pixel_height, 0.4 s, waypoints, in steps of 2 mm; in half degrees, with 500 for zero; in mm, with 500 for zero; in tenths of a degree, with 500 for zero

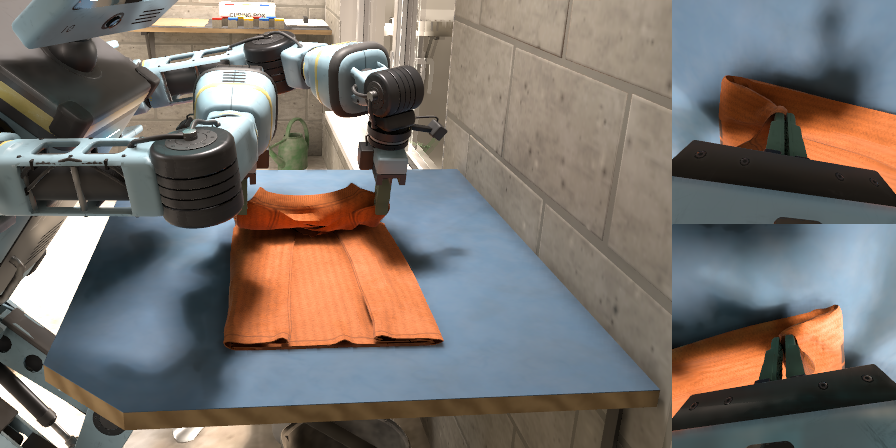R -144 423 1207, -3 97 24, -12 -24 96, 7. L 88 424 1227, -3 97 23, 11 24 -97, 2. Base. Camera 1302, 1 35 94, 100 -3 0

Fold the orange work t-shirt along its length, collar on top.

R240204440500500500501 L380205439500500500498 B512443500
